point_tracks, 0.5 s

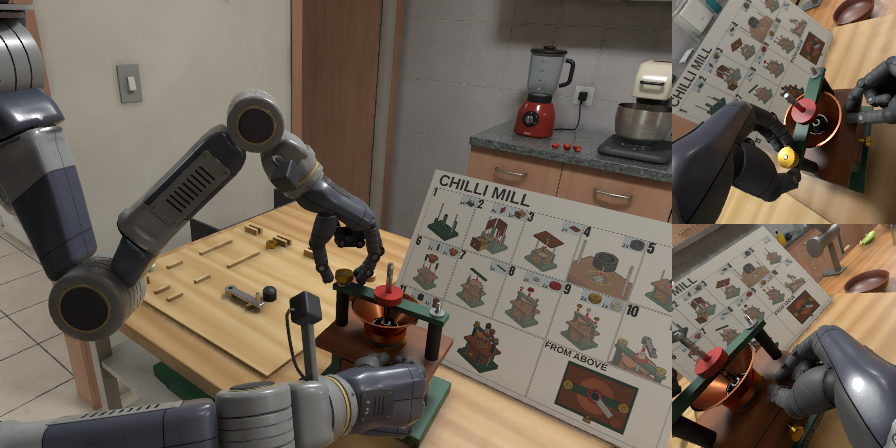R 72 175 614, 14 2 99, 99 9 -14, 0, tips 19 34 124, 17 55 124, 6 44 73, -10 40 64, -21 40 58. L 11 67 669, -3 92 40, -98 4 -18, 29, tips 15 -25 124, 24 -69 125, 6 -69 125, -10 -40 66, -21 -39 60. Base. Camera 1392, 3 -92 -40
0: (389.2, 393.5, 0.495)
1: (383.9, 361.3, 0.616)
2: (399.9, 363.2, 0.613)
3: (0.019, 0.034, 0.124)
4: (0.017, 0.055, 0.124)
5: (0.006, 0.044, 0.073)
6: (-0.010, 0.040, 0.064)
7: (-0.021, 0.040, 0.058)
10: (347.0, 189.3, 0.621)
11: (325.7, 273.1, 0.665)
12: (360.6, 271.0, 0.673)
13: (0.015, -0.025, 0.124)
14: (0.024, -0.069, 0.125)
15: (0.006, -0.069, 0.125)
16: (-0.010, -0.040, 0.066)
17: (-0.021, -0.039, 0.060)
base: (0.000, 0.000, 0.000)

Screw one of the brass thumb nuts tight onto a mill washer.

0: (389.1, 398.1, 0.500)
1: (381.4, 366.5, 0.621)
2: (399.7, 368.9, 0.618)
3: (0.015, 0.033, 0.124)
4: (0.015, 0.060, 0.125)
6: (-0.010, 0.041, 0.064)
10: (347.6, 189.6, 0.619)
11: (327.7, 276.4, 0.656)
12: (358.8, 268.9, 0.678)
14: (0.023, -0.069, 0.126)
15: (0.007, -0.069, 0.126)
16: (-0.011, -0.040, 0.066)
